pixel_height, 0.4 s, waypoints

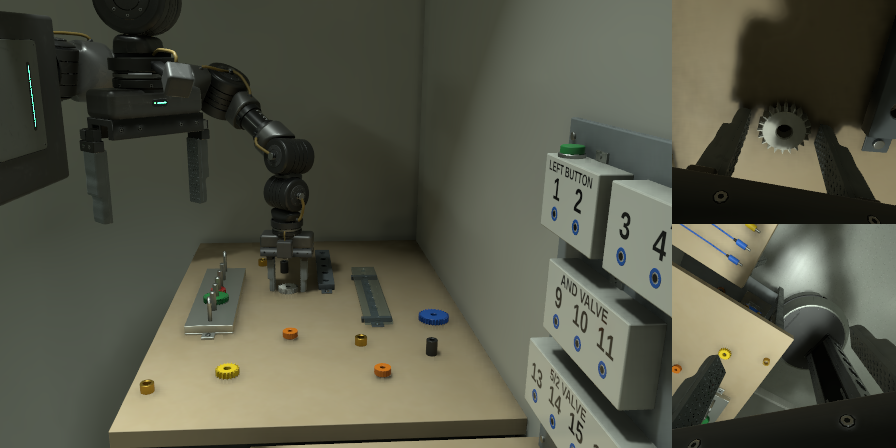R -198 161 671, 0 100 0, -64 0 -77, 110. L -104 503 1306, 0 100 0, 100 0 -8, 57. Base. Camera 517, 0 27 96, 100 0 0

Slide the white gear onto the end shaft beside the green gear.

R153200356 L287284014500500500451 B500500500
